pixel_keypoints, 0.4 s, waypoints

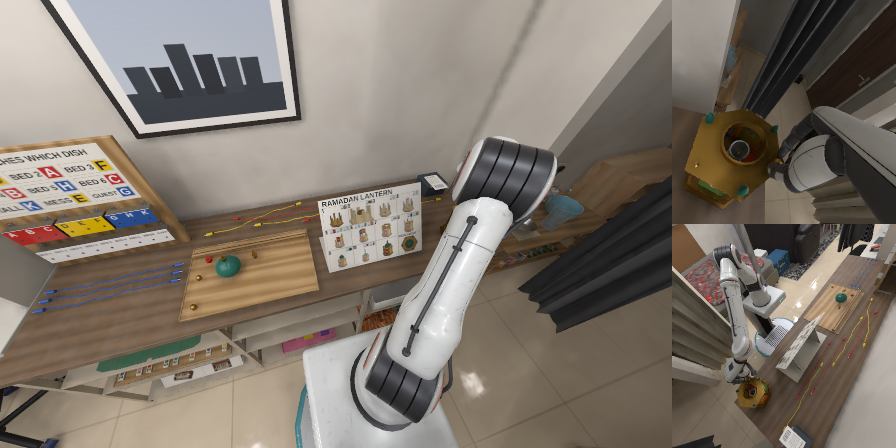R 557 9 861, 0 67 74, 98 13 -12, 8, tips 32 52 177, 26 90 179, 3 73 178, -14 58 88, -31 58 79. Base. Head -15 48. Camera 1597, 0 -67 -74

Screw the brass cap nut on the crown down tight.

R659468500637501501649503499t481498500i516490500m508517500r500499500l500500500 B500500500 E500500
